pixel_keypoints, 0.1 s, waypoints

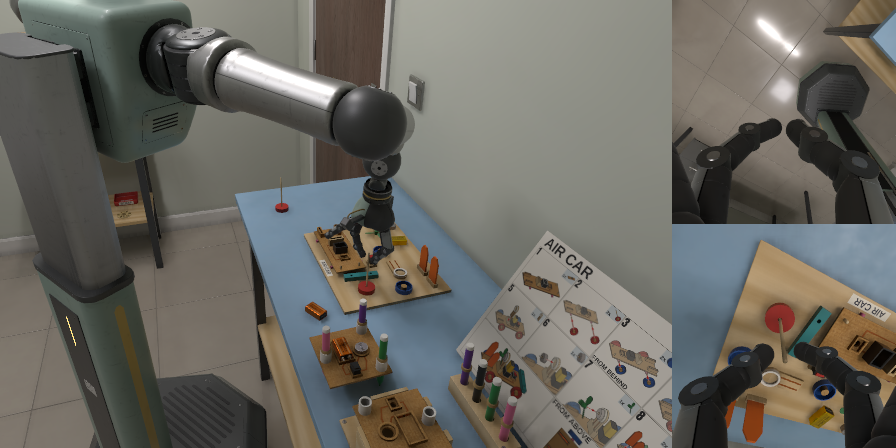R 73 68 1110, -7 83 55, -75 -41 52, 16, tips 0 -18 145, 23 102 129, 0 16 147, -23 103 129. L -563 -487 1448, -2 86 52, 80 33 -51, 3, tips 0 11 145, 23 -101 131, 0 -9 146, -23 -101 131. Base. Camera 743, 2 -86 -52

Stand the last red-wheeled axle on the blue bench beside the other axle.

R538476500536547502527540498t500505500i500500500m500495500r500500500 L301185500311252499305250502t500500500i500498498m500500500r500498498 B500501500
